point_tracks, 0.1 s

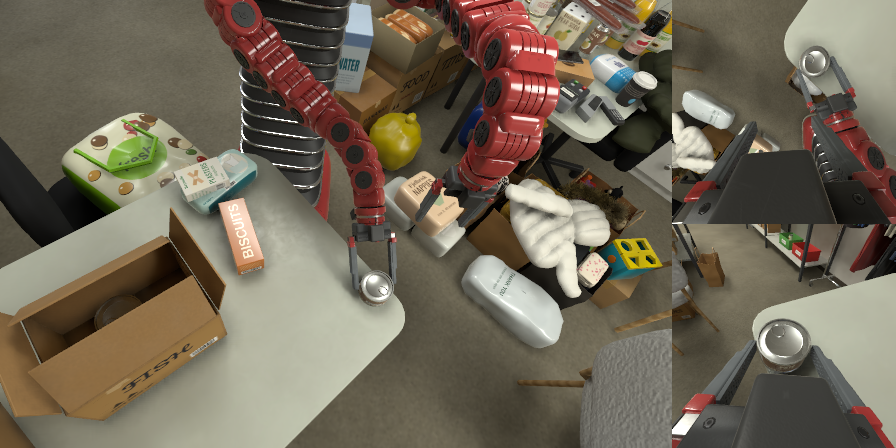R 89 132 841, 7 99 11, -96 10 -25, 80. L 213 -11 735, -16 50 85, -99 -12 -11, 80. Camera 1531, 16 -51 -85
0: (370.2, 228.8, 0.828)
1: (393.4, 277.3, 0.853)
2: (352.9, 283.2, 0.829)
10: (468.8, 181.7, 0.633)
11: (416.9, 214.2, 0.729)
12: (464.1, 220.4, 0.741)

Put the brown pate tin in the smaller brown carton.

0: (371.3, 236.7, 0.823)
1: (394.7, 285.1, 0.849)
2: (354.0, 291.4, 0.825)
10: (468.8, 181.8, 0.633)
11: (416.8, 214.3, 0.729)
12: (464.1, 220.5, 0.741)
